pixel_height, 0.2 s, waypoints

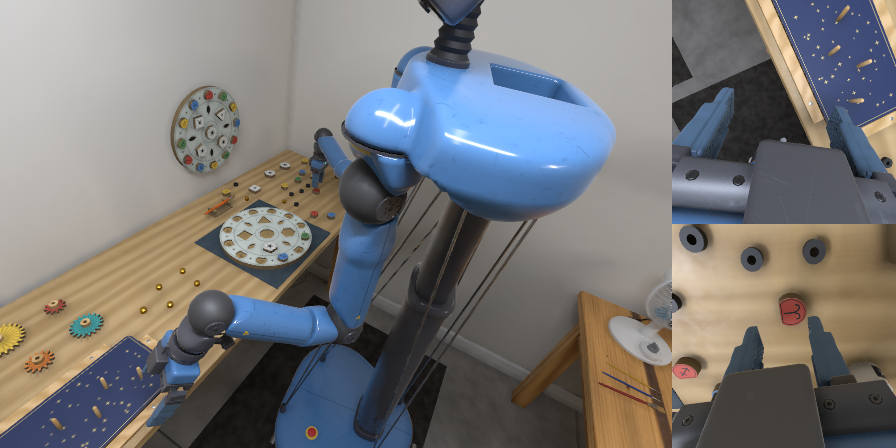R 37 816 1358, 0 100 -1, 36 1 93, 46. L -242 692 313, -47 85 -24, -45 0 89, 94. Base. Camera 880, 9 61 79, 99 -15 0

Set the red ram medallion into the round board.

R317181061501502500500 L153392187 B500500500
